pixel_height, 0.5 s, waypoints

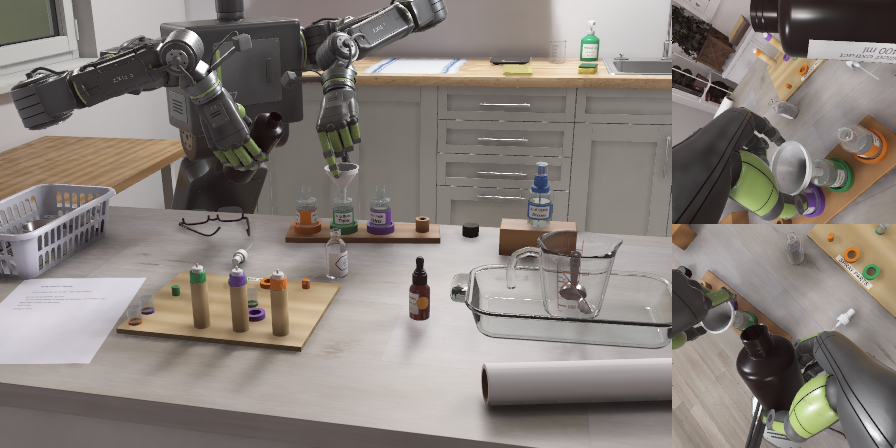R -159 330 1435, 34 58 74, 26 70 -67, 48, tips 16 16 124, 22 79 125, 4 80 126, -13 76 122, -28 72 109. L -2 372 1418, 21 98 -7, 24 1 97, 42, tips 14 -7 124, 14 -84 126, 6 -45 63, -10 -43 56, -22 -42 51. Base. Camera 512, -1 32 95, 100 3 0

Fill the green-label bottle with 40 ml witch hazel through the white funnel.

R263143180507500507486t505552479i498470492m500481495r501493499l500500500 L355145170500501500511t501507500i500490500m500501511r500502507l500502506 B500500500
